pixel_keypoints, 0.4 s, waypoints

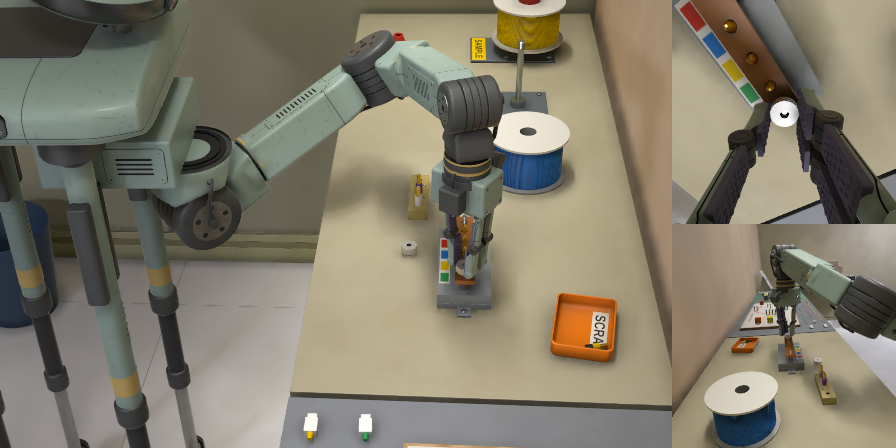R 183 46 1513, 5 81 58, 79 32 -52, 22. Base. Camera 1719, -4 -82 -58

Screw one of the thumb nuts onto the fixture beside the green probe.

R629442500625536501629557498 B500500500
